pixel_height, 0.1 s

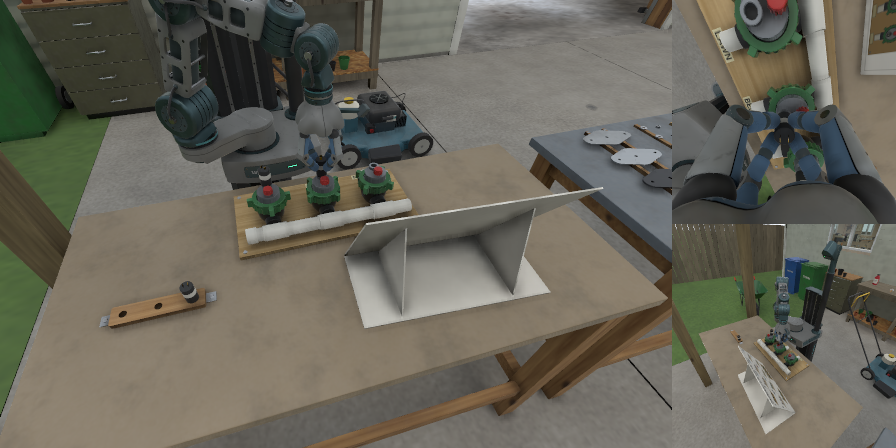R -41 494 694, -1 100 0, -71 -1 -71, 21, tips 0 -20 156, 21 0 157, 0 20 157, -19 0 157. Base. Camera 647, -1 72 70, 100 1 0

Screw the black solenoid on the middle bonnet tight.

R320160154500520499485t500509496i484500491m500483491r516500492 B500500500
